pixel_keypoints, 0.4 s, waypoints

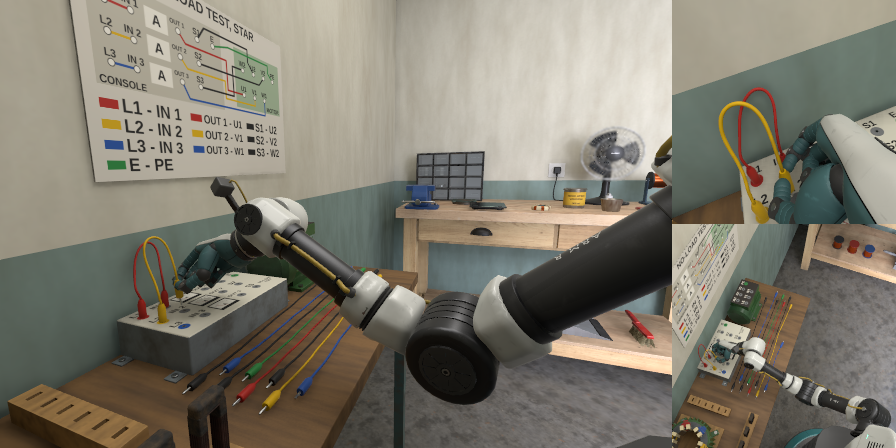R -276 112 571, -63 73 -29, -54 -14 83, 1, tips 18 35 106, 18 57 108, 7 44 63, -10 42 56, -22 42 51. Base. Camera 306, -2 -99 -17

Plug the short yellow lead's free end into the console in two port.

R390522500341601504339597497t501506497i501495497m500500501r500500500l500500500 B500500500
